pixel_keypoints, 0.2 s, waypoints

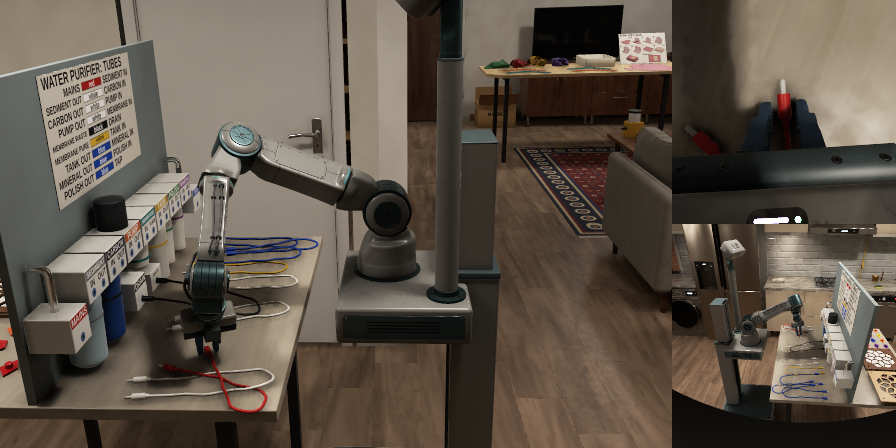R -283 271 1506, -14 72 68, 93 -15 35, 24. Base. Camera 768, -4 -94 -33

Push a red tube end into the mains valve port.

R373634503362688503381681503 B500500500
